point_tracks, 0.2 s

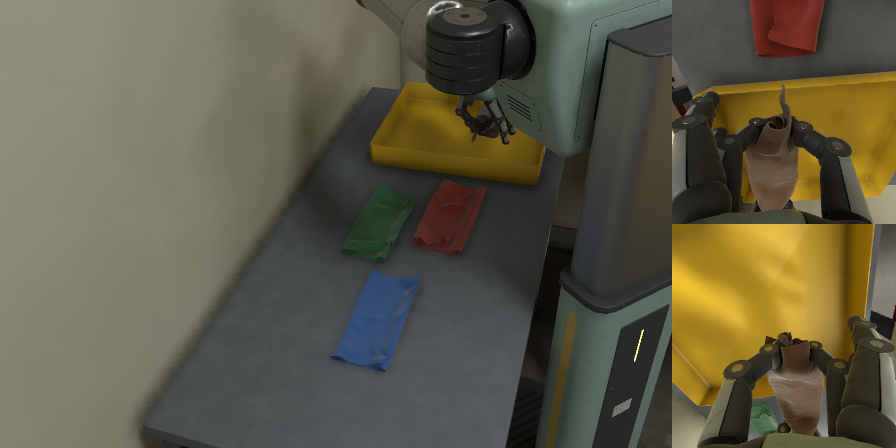R 411 -322 1787, 6 79 61, 87 26 -43, 1, tips 0 -3 144, 23 77 145, 0 15 146, -23 87 142. L 334 -229 1676, 7 79 61, -87 -25 42, 0, tips 0 7 142, 23 -78 145, 0 -10 143, -23 -78 145. Base. Camera 998, -7 -79 -61
0: (501.3, 51.4, 1.713)
1: (493.7, 95.2, 1.791)
2: (501.5, 96.7, 1.782)
3: (0.000, -0.003, 0.144)
4: (0.023, 0.077, 0.145)
5: (0.000, 0.015, 0.146)
6: (-0.023, 0.087, 0.142)
10: (478.8, 80.4, 1.602)
11: (471.9, 125.8, 1.680)
12: (480.0, 127.4, 1.671)
13: (0.000, 0.007, 0.142)
14: (0.023, -0.078, 0.145)
15: (0.000, -0.010, 0.143)
16: (-0.023, -0.078, 0.145)
base: (0.000, 0.000, 0.000)

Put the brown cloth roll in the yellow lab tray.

0: (504.9, 47.5, 1.732)
1: (497.1, 91.0, 1.809)
2: (504.8, 92.2, 1.802)
3: (0.000, 0.025, 0.124)
4: (0.023, 0.077, 0.146)
5: (0.000, -0.028, 0.117)
6: (-0.023, 0.089, 0.140)
10: (486.4, 76.6, 1.616)
11: (479.1, 121.9, 1.693)
12: (487.3, 123.2, 1.686)
13: (0.000, -0.016, 0.128)
15: (0.000, 0.023, 0.122)
